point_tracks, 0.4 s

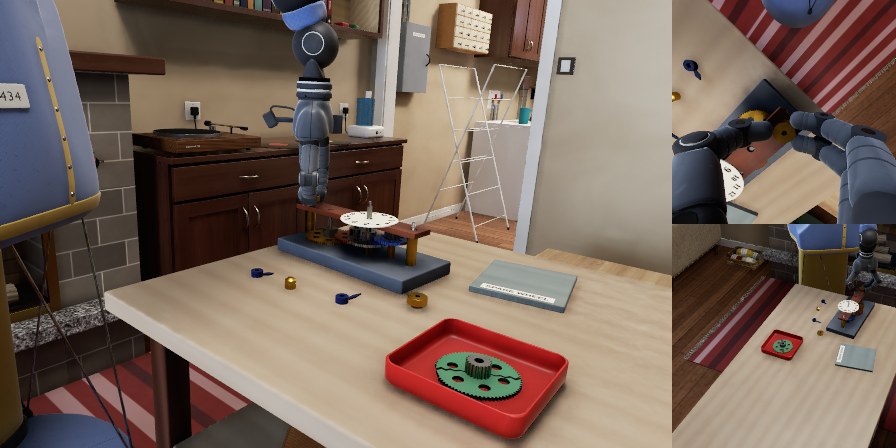R -44 -40 903, -4 97 26, 3 -26 97, 20, tips 0 -24 159, 15 16 160, -15 20 160. Camera 278, 4 -97 -26
0: (312.1, 132.2, 0.872)
1: (309.3, 202.8, 0.884)
2: (310.9, 198.0, 0.922)
3: (0.000, -0.024, 0.159)
4: (0.015, 0.016, 0.160)
5: (-0.015, 0.020, 0.160)

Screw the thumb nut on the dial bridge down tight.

0: (311.3, 132.4, 0.871)
1: (305.9, 201.5, 0.893)
2: (312.8, 199.5, 0.911)
3: (0.000, -0.019, 0.157)
4: (0.015, 0.014, 0.159)
5: (-0.015, 0.015, 0.159)
